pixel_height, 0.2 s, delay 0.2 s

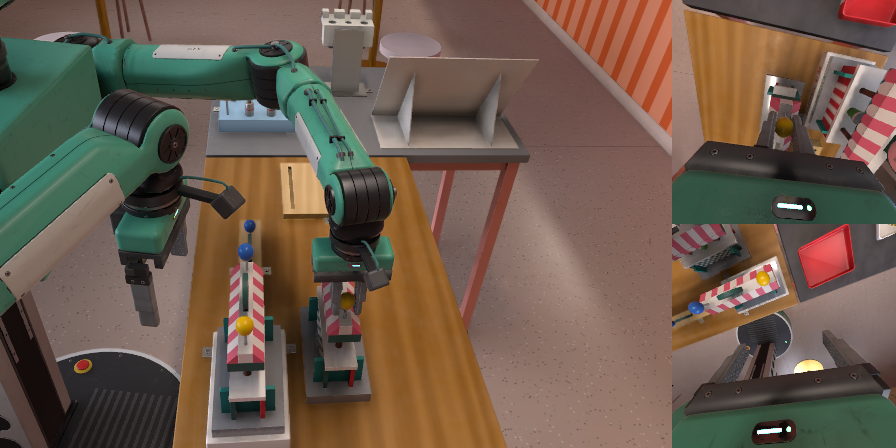R -173 532 523, 0 100 0, -8 0 -100, 110. L 62 676 629, 0 100 0, -99 0 -11, 22. Base. Camera 890, 4 63 77, 100 -7 0

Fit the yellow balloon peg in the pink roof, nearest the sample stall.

R165279357500500500500 L346305211500500500515 B500500500
